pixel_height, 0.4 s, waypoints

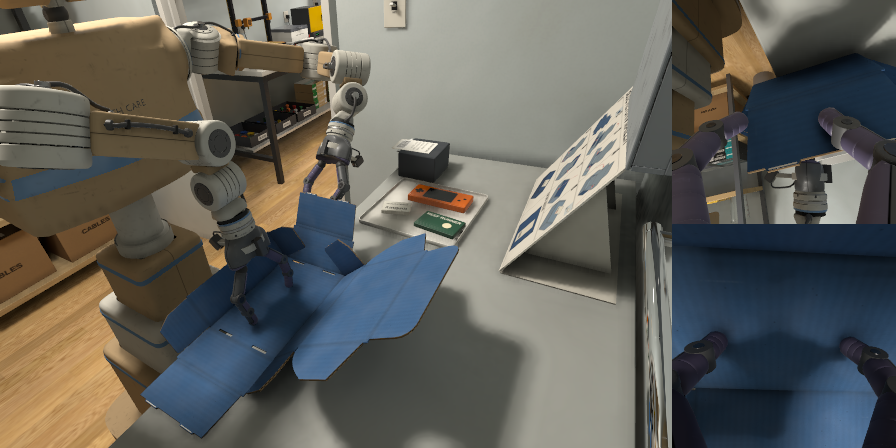R -166 507 541, 21 97 -12, 52 -1 86, 89, tips 0 -53 146, 0 53 146. L -71 423 735, -34 75 -56, 72 -18 -67, 56, tips 0 36 147, 0 -37 146. Base. Camera 525, -5 54 84, 100 8 0

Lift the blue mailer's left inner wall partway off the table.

R270301008499500501508t500499500i500507500 L324206102486553446501t500501499i500500500 B500500500
